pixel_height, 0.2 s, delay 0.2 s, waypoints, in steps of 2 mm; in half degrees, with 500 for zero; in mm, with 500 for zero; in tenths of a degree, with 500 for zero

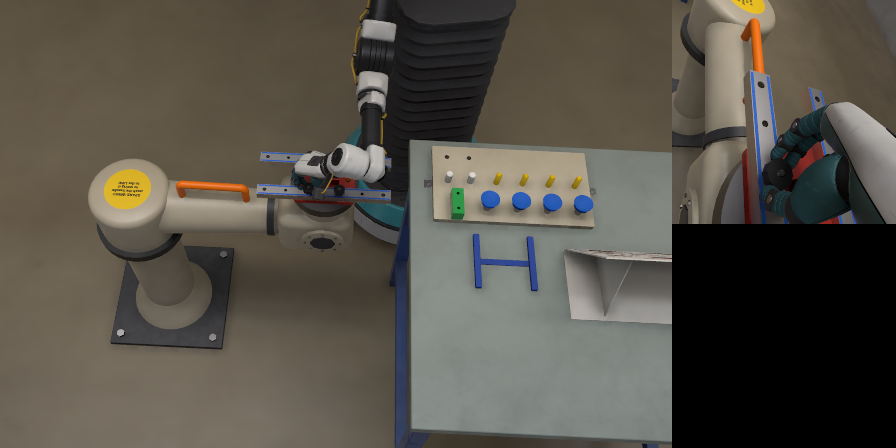R -34 1613 972, 0 100 0, -84 0 54, 24, tips 17 27 124, 24 67 126, 6 66 125, -10 43 56, -22 41 51. Base. Camera 2524, 2 88 47, 100 -2 0

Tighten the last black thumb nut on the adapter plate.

R308186455499414500506t500497500i500504500m500504500r500500501l500500500 B500500500
